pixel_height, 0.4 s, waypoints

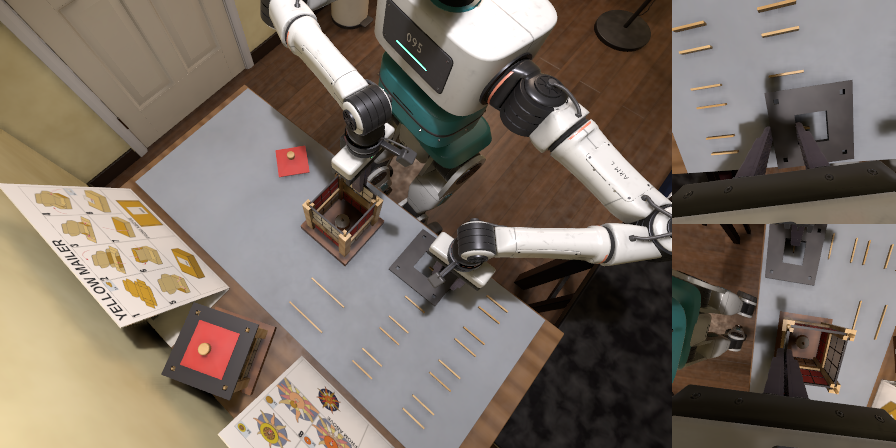R 43 712 352, 0 100 0, -67 0 -75, 3. L 260 862 168, 6 100 -6, -74 9 67, 43. Base. Camera 894, -1 94 34, 100 1 0

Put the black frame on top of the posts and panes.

R358189152500500500521 L445277032500500500491 B500500500
